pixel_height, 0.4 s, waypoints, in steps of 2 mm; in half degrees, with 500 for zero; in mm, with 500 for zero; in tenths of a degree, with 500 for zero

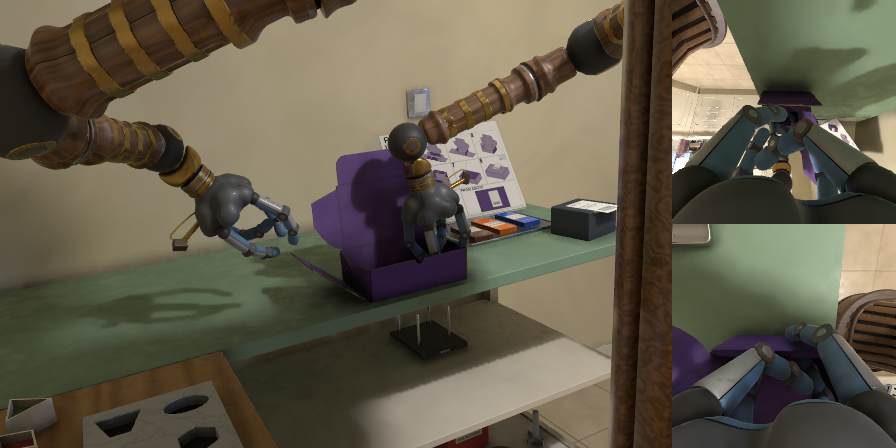R 216 413 1214, 29 95 14, -33 23 -92, 0, tips 0 35 121, 17 0 179, 0 40 179, -39 0 180. L -149 309 1048, 58 77 27, -79 46 40, 0, tips 0 -34 122, 8 0 177, 0 -47 178, -48 0 179. Base. Camera 1299, -2 25 97, 100 9 0

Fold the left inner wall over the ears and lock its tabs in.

R446253445500500500500t500500500i501500500m500500500r500500500 L272246495t500500499i500500500m500499500r500500500 B500500500
